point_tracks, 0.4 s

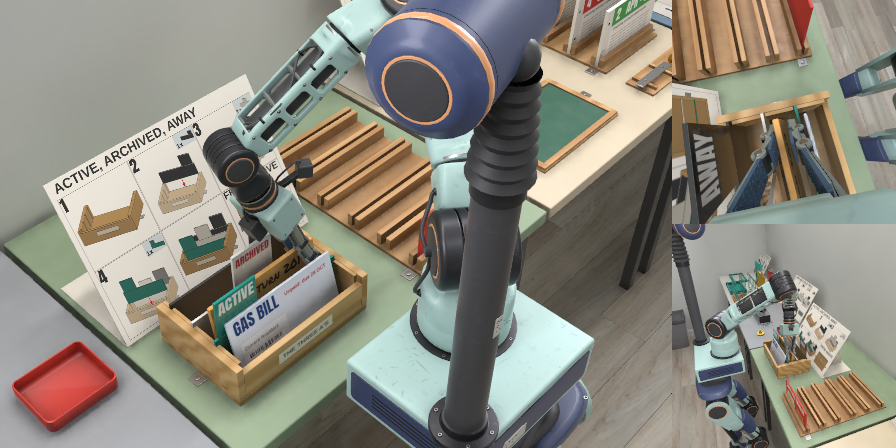R -51 53 1622, 36 53 76, 71 37 -60, 16. Base. Camera 1237, 0 -73 -68
0: (275.1, 216.2, 1.530)
1: (297.0, 250.8, 1.633)
2: (311.9, 259.3, 1.611)
base: (0.000, 0.000, 0.000)

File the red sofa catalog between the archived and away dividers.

0: (274.0, 210.2, 1.523)
1: (295.9, 245.5, 1.625)
2: (310.9, 254.0, 1.604)
